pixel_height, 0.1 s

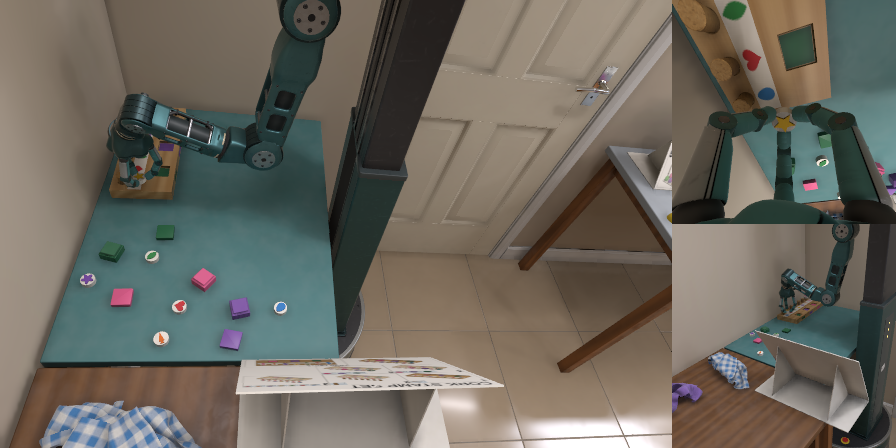R -358 839 779, 1 100 -1, 77 -1 -63, 22, tips 0 -19 151, 17 10 151, -17 10 151. Base. Camera 919, 13 77 63, 99 -16 0

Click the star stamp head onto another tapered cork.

R134156084501511500485t500524487i470483478m530483478 B500500500
